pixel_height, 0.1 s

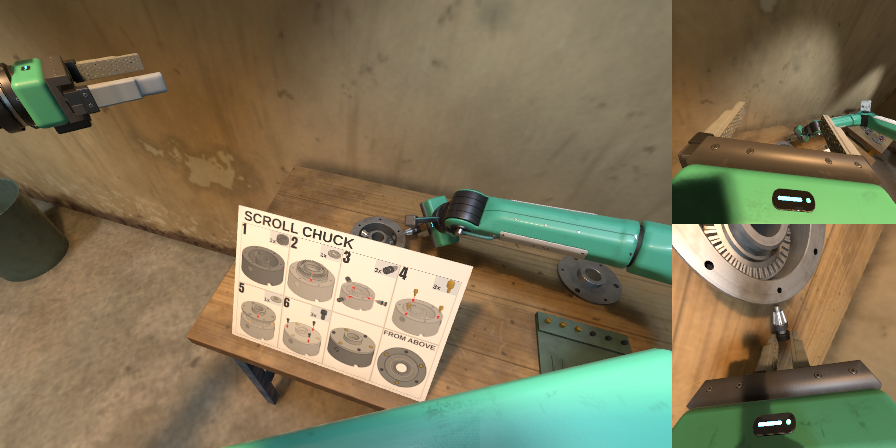R 225 642 526, -17 85 50, -27 -52 81, 19. L -247 182 406, 80 7 60, 60 -14 -79, 110. Base. Camera 690, 0 76 64, 100 0 0

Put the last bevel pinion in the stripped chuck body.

R420228049500500500481 L141072508 B500500500
